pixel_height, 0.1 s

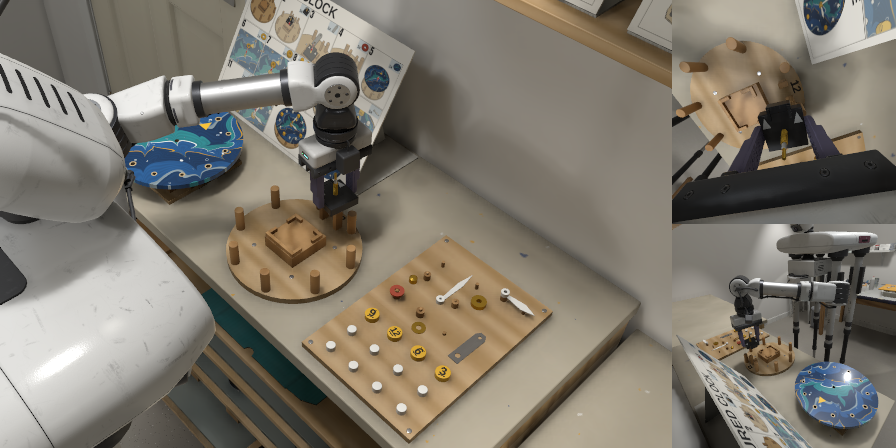R 13 916 969, 1 100 0, 83 0 56, 55. Base. Camera 1020, 1 72 70, 100 -2 0

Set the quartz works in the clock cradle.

R312198103500549500489
